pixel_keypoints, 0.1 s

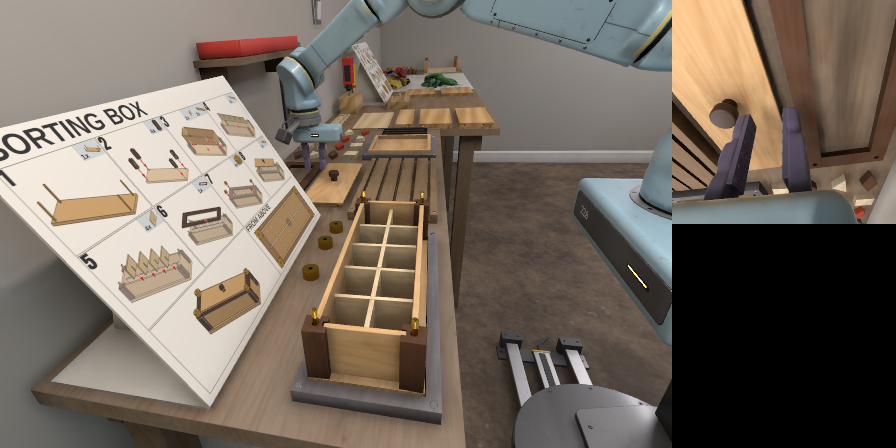R -60 -141 856, 7 89 45, -97 -5 24, 25. Base. Camera 297, -7 -89 -46

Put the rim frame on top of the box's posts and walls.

R459340514473418514455417514 B500500500
